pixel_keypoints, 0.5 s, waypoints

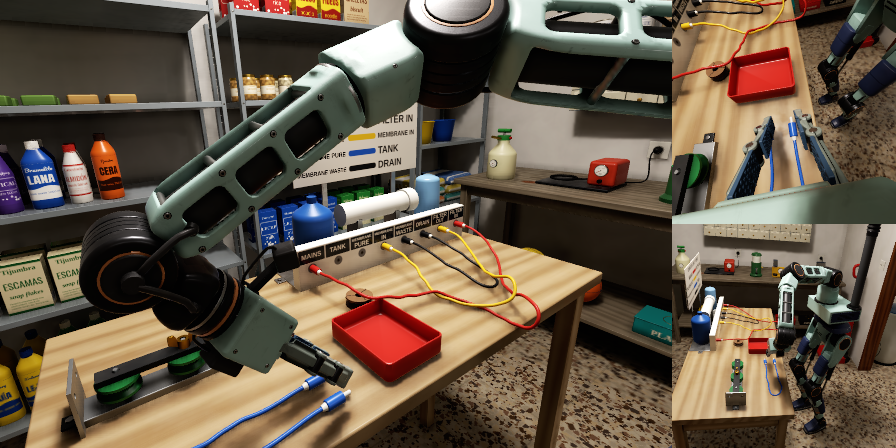R -14 184 462, 56 55 62, 65 18 -74, 37. Camera 379, -4 -95 -30

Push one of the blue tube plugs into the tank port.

R415697481471724481496761474
